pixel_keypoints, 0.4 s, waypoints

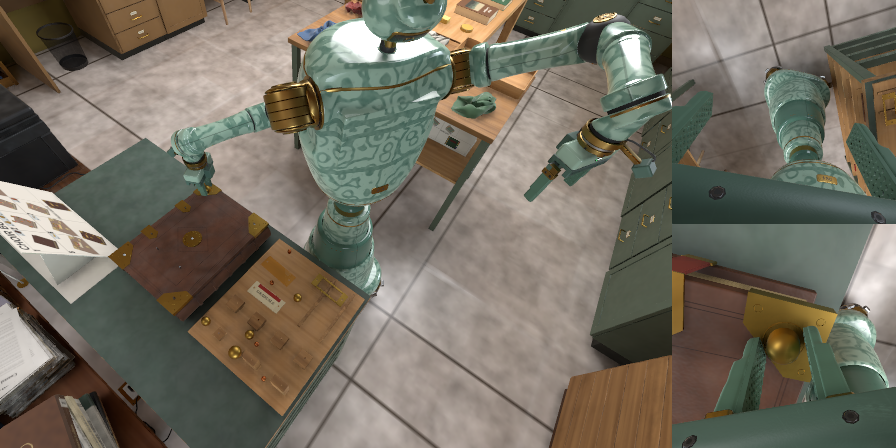R -446 -124 1123, -9 54 84, 15 -82 55, 33. L 458 -79 694, -9 55 83, -91 31 -29, 110. Base. Camera 1008, 8 -54 -84

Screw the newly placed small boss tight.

R361408500374451505366438495 L755380501691456500734431501 B500500500
